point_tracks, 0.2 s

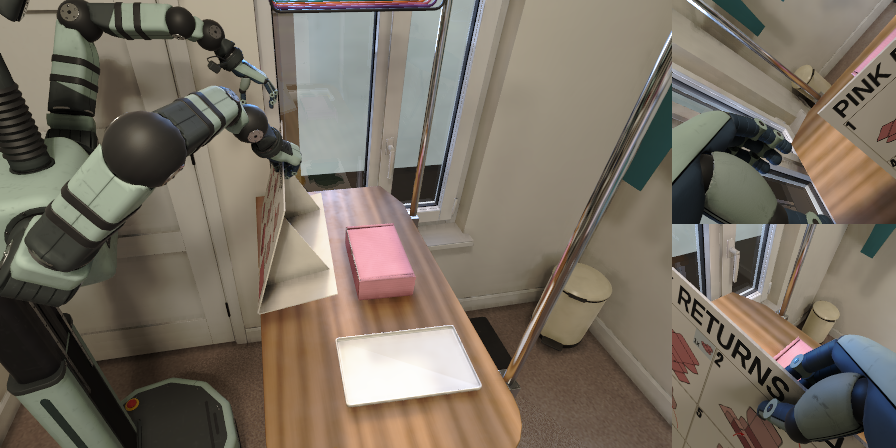R -131 -130 918, -31 45 84, 91 -11 39, 0, tips 14 34 104, 19 46 105, 4 42 105, -11 38 101. L -212 -326 1067, -1 80 60, -98 13 -18, 57, tips 13 -4 105, 18 -74 105, 3 -74 105, -10 -75 102. Base. Camera 1661, 1 -80 -60
0: (290.2, 135.5, 0.817)
1: (275.3, 168.1, 0.914)
2: (283.5, 167.6, 0.921)
3: (0.014, 0.034, 0.104)
4: (0.019, 0.046, 0.105)
5: (0.004, 0.042, 0.105)
6: (-0.011, 0.038, 0.101)
10: (252.1, 57.7, 0.995)
11: (243.1, 104.9, 1.061)
12: (271.6, 102.9, 1.074)
13: (0.013, -0.004, 0.105)
14: (0.018, -0.074, 0.105)
15: (0.003, -0.074, 0.105)
16: (-0.010, -0.075, 0.102)
base: (0.000, 0.000, 0.000)

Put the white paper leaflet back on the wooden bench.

0: (289.4, 130.9, 0.848)
1: (274.5, 162.9, 0.944)
2: (282.4, 162.4, 0.953)
3: (0.011, 0.060, 0.090)
4: (0.017, 0.034, 0.099)
5: (0.004, 0.031, 0.099)
6: (-0.010, 0.036, 0.100)
10: (252.1, 57.7, 0.995)
11: (242.9, 104.9, 1.060)
12: (271.6, 102.9, 1.074)
